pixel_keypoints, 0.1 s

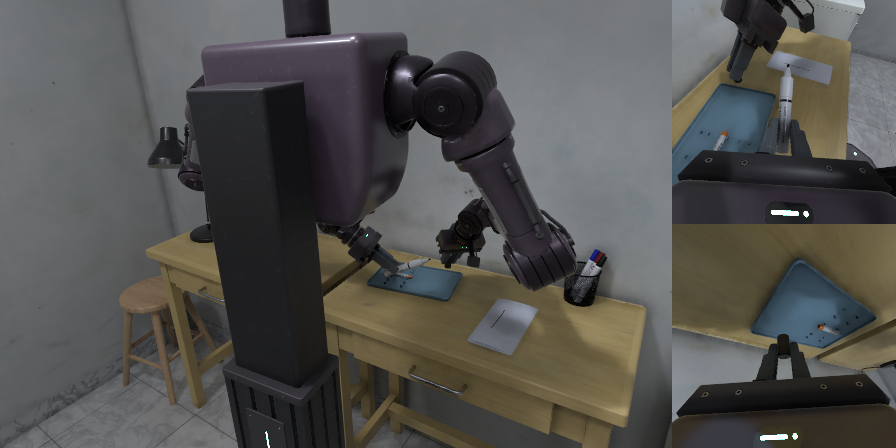R 309 96 1249, -11 54 83, -99 4 -15, 17. L 153 112 1195, 79 61 -5, -34 37 -87, 17. Base. Camera 656, -7 -93 -37

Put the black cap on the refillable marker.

R631510460615544463607543465 L521521500556565506558560494 B500500500
